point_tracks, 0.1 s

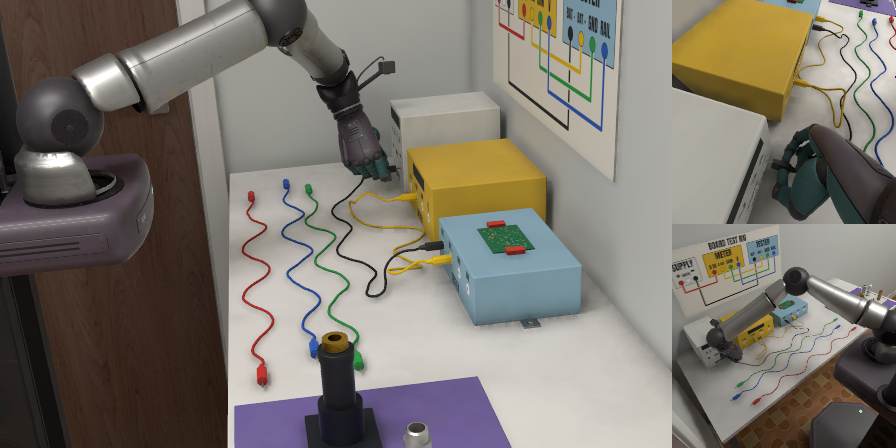R 99 -97 1741, 44 60 66, 7 72 -69, 2, tips 18 34 106, 19 57 108, 7 45 63, -10 43 56, -22 41 51. Base. Camera 608, -7 -92 -38
0: (359.6, 131.4, 1.662)
1: (385.4, 169.2, 1.749)
2: (386.7, 176.9, 1.734)
3: (0.018, 0.034, 0.106)
4: (0.019, 0.057, 0.108)
5: (0.007, 0.045, 0.063)
6: (-0.010, 0.043, 0.056)
7: (-0.022, 0.041, 0.051)
base: (0.000, 0.000, 0.000)

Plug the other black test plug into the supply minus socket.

0: (364.9, 130.5, 1.663)
1: (390.5, 168.6, 1.749)
2: (391.7, 175.7, 1.735)
3: (0.023, 0.060, 0.088)
4: (0.025, 0.033, 0.088)
5: (0.007, 0.045, 0.064)
6: (-0.010, 0.043, 0.057)
7: (-0.021, 0.041, 0.052)
